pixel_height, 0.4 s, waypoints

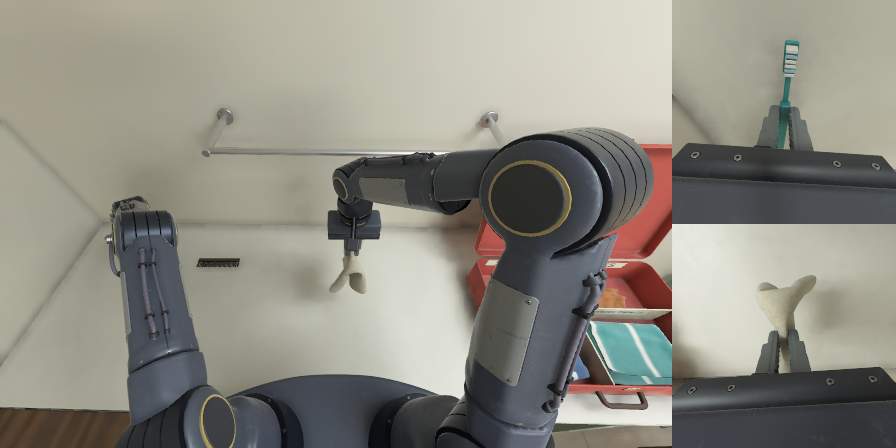R 39 561 385, 1 100 0, -100 1 0, 11. L -610 767 522, -29 96 7, -23 0 -97, 11. Base. Head 0 50. Camera 821, 0 77 64, 100 0 0

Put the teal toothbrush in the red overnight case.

R351249260500500500496 L161258124497550496489 B500500500 E499500
